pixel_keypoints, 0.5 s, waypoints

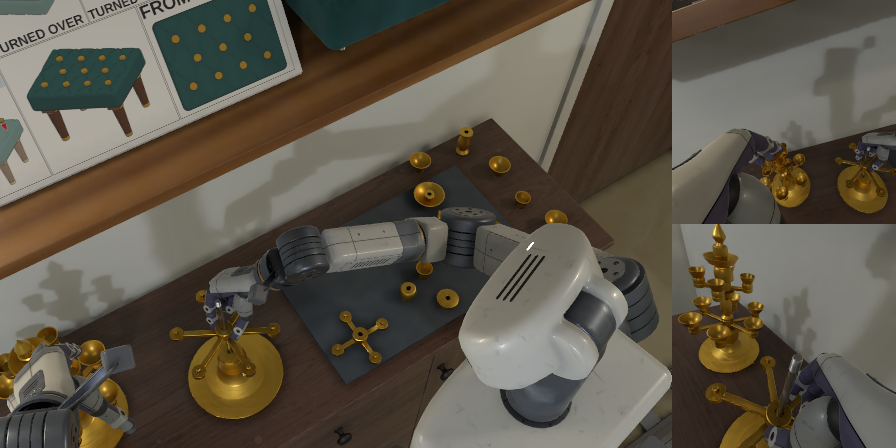R -189 176 1279, -20 83 52, -89 -38 26, 14, tips 15 26 125, 15 64 126, 7 45 63, -10 43 56, -22 42 51. L -276 190 872, 24 34 91, 68 61 -41, 96, tips 15 12 123, 21 -106 124, 4 -106 125, -13 -107 122, -28 -104 102. Base. Camera 1351, 1 -56 -83

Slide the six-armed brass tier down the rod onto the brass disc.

R402600545397682545388675542t505536486i507464482r500500500l501499501 L200720500 B500500500
